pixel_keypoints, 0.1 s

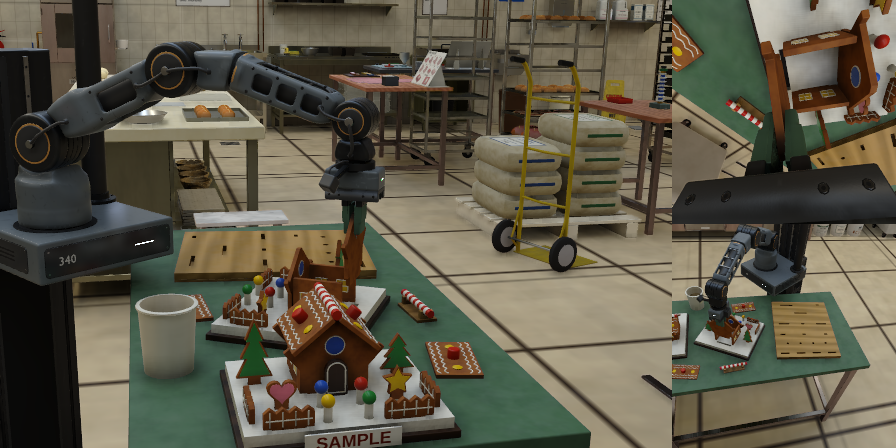R 32 3 1509, -1 97 25, -96 -8 27, 7. Base. Camera 559, 1 -97 -25

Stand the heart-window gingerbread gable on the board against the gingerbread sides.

R518425505523525505511523504
